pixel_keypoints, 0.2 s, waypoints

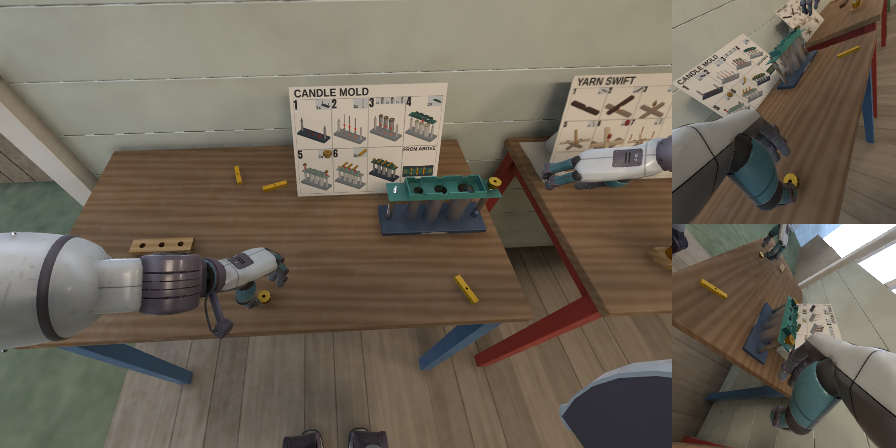R 548 -98 703, 9 12 99, -98 -16 11, 44, tips 21 25 153, 33 90 155, 9 90 154. L -159 148 670, 0 57 82, -60 66 -46, 46, tips 21 -25 153, 34 -91 155, 9 -91 154. Base. Head -3 55. Camera 694, 0 -57 -82

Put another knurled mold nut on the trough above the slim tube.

R770413501745441500712434502t500500500i500500500m500500500 L412563511412617508436581512t500500500i500500500m500500501 B500500500 E500500
